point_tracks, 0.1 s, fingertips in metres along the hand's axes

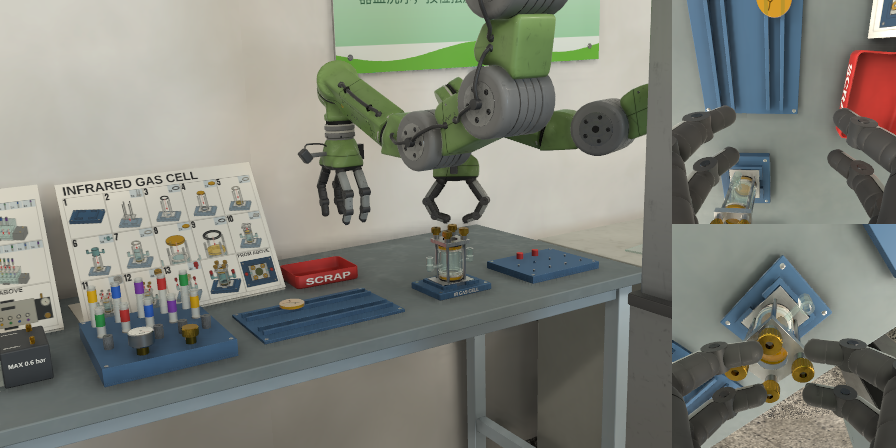R 248 0 1487, 2 100 8, 96 0 -26, 27, tips 18 -21 130, 18 22 130, -18 21 130, -18 -21 131. L 16 -23 1449, 5 97 22, -45 -17 88, 74, tips 19 45 146, 18 -45 147, -18 -45 146, -18 45 146. Base. Camera 467, -5 -98 -21
0: (455.2, 164.4, 1.478)
1: (444.0, 222.7, 1.493)
2: (467.0, 222.8, 1.481)
3 thumb: (0.018, -0.021, 0.130)
4 index: (0.018, 0.022, 0.130)
5 middle: (-0.018, 0.021, 0.130)
6 ring: (-0.018, -0.021, 0.131)
10: (339.8, 152.0, 1.423)
11: (332.3, 207.9, 1.490)
12: (353.8, 215.3, 1.408)
13 thumb: (0.019, 0.045, 0.146)
14 index: (0.018, -0.045, 0.147)
15 middle: (-0.018, -0.045, 0.146)
16 ring: (-0.018, 0.045, 0.146)
base: (0.000, 0.000, 0.000)

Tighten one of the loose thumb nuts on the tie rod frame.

0: (452.7, 164.2, 1.480)
1: (445.7, 223.4, 1.485)
2: (467.6, 221.2, 1.493)
3 thumb: (0.018, -0.022, 0.131)
10: (339.9, 152.0, 1.422)
11: (332.3, 207.9, 1.490)
12: (353.9, 215.3, 1.407)
16 ring: (-0.018, 0.046, 0.146)
